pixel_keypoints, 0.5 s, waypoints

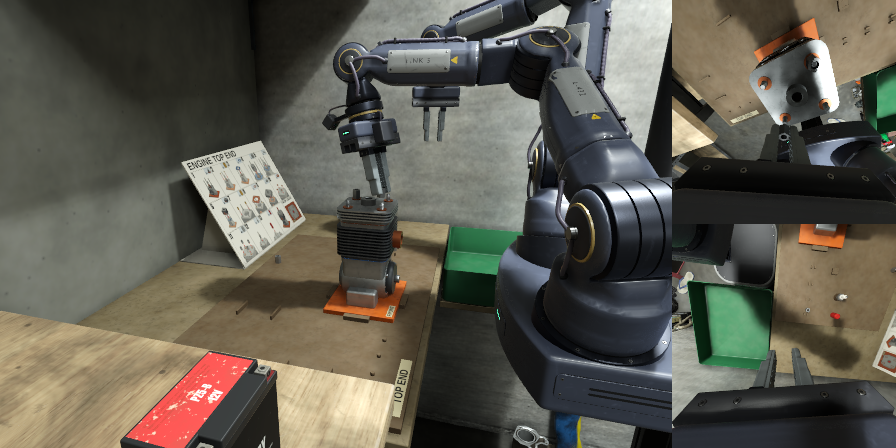R 246 -222 1089, 1 95 31, -99 -2 10, 21. L 82 -67 792, 21 97 9, 73 -22 64, 13. Base. Camera 1242, -1 -95 -31

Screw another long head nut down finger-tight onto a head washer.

L530359505547454500540457510 B500500500
